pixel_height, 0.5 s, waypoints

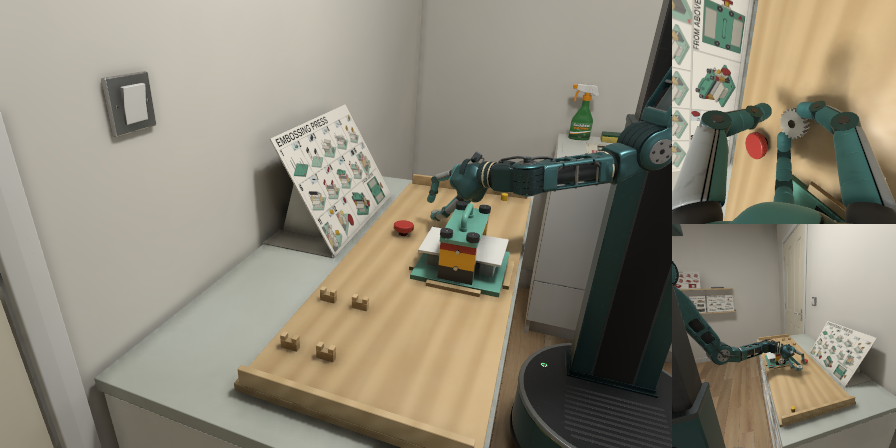R 251 461 1100, -48 74 47, 54 67 -51, 37, tips 0 -26 153, 23 13 155, -25 14 155. Base. Camera 528, 0 42 91, 100 1 0

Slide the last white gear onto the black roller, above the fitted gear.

R443200085475515495485t500500500i495498498m504498499 B500500500
